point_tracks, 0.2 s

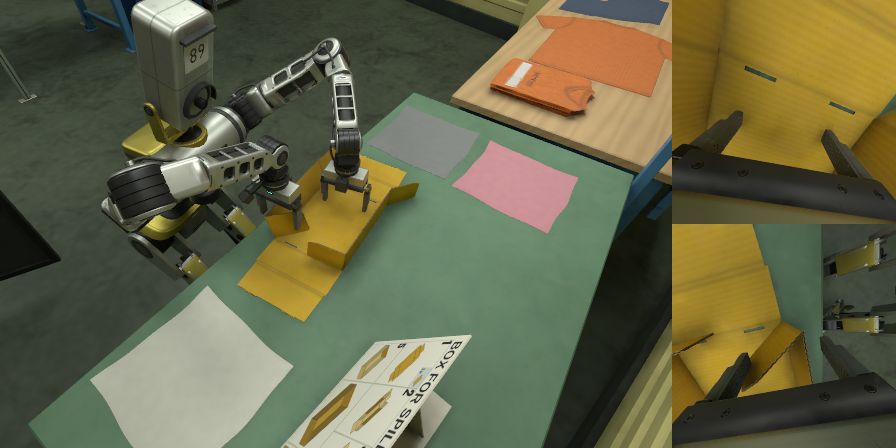R -144 -19 989, -2 65 76, -86 -39 32, 96. L 25 -65 1096, -2 65 76, 93 28 -22, 109. Base. Camera 1622, 2 -65 -76
0: (274.5, 181.4, 0.898)
1: (298.0, 224.4, 0.971)
2: (261.3, 207.1, 1.008)
10: (345.6, 168.5, 1.005)
11: (365.4, 206.6, 1.082)
12: (322.9, 194.4, 1.110)
base: (0.000, 0.000, 0.000)

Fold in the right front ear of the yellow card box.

0: (275.0, 182.3, 0.902)
1: (295.1, 223.5, 0.978)
2: (264.8, 209.2, 1.008)
10: (345.8, 172.3, 1.015)
11: (365.6, 209.7, 1.092)
12: (323.1, 197.8, 1.119)
